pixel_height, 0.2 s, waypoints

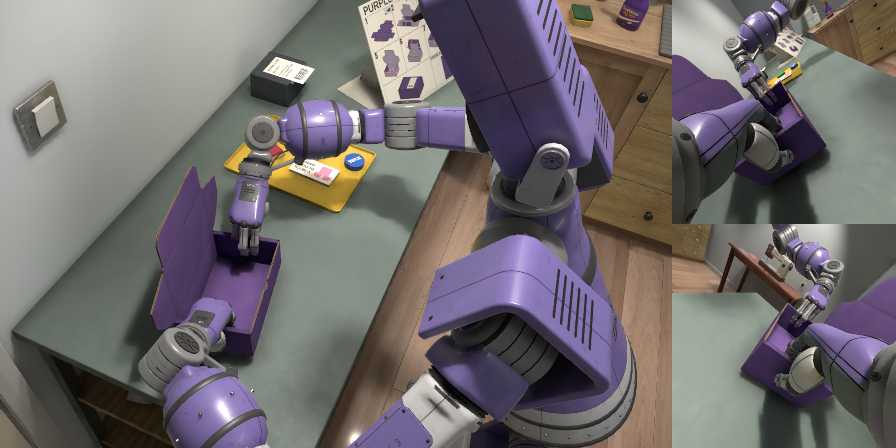R -94 935 754, -4 98 -20, -16 -21 -97, 5, tips 17 39 123, 23 59 124, 6 59 124, -10 43 56. L -128 934 542, 4 98 20, -18 21 -96, 4, tips 16 -38 123, 23 -57 125, 6 -57 124, -10 -44 56. Base. Camera 994, 6 75 66, 100 -8 0

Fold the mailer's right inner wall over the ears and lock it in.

R251244063499500499496t501516494i499493497m500493497r500500500 L221335064501497500496t502483494i499508497m500507496r500500500 B500500500
